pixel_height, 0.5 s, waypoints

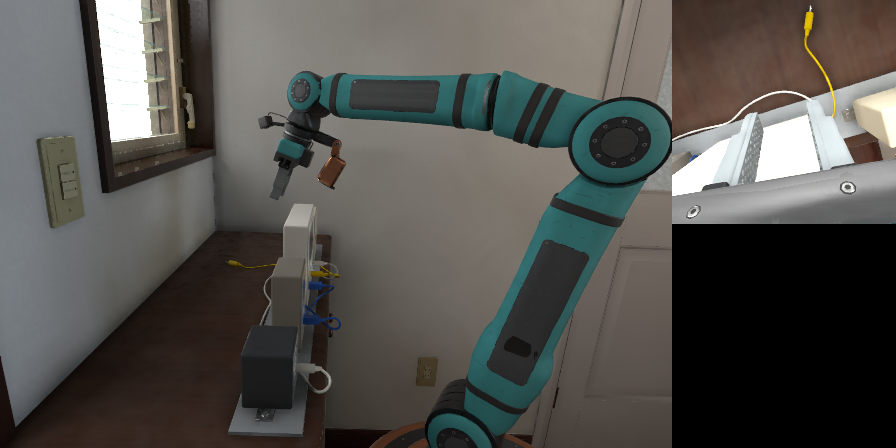R -124 178 893, -33 94 3, 10 1 99, 38. Camera 390, 1 27 96, 100 -4 0

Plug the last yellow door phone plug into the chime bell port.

R234211149494515481500
